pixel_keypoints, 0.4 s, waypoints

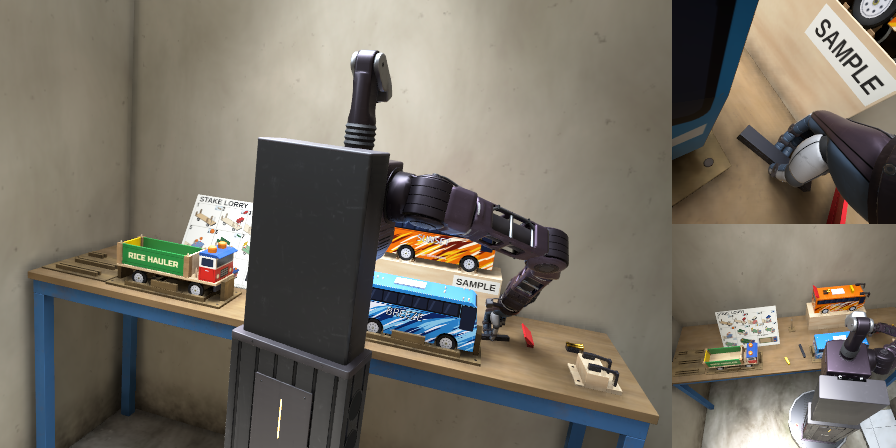R 455 327 1454, -12 97 20, -9 -21 97, 14, tips 12 24 104, 19 51 105, 5 51 105, -8 34 51, -17 33 47. Base. Camera 1358, 11 -97 -20

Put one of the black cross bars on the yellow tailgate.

R661588498655648502653644493t500508498i500496499m500497499r500500498l500500498 B500500500
